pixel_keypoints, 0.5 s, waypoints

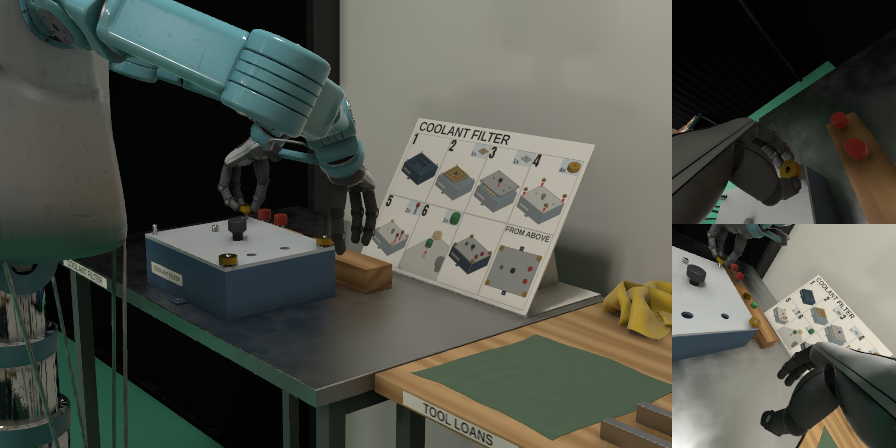R 22 24 1416, 0 97 24, 47 -21 86, 49, tips 16 15 124, 23 79 125, 6 79 125. L -167 -37 1783, 0 97 23, 86 12 -49, 21, tips 15 -29 123, 24 -65 125, 5 -66 124. Base. Camera 511, 0 -97 -24

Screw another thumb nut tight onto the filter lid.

R514405500504530501523515499t501500500i500500500m500500500 L410380501417476503406473499t501484495i498508498m500508497
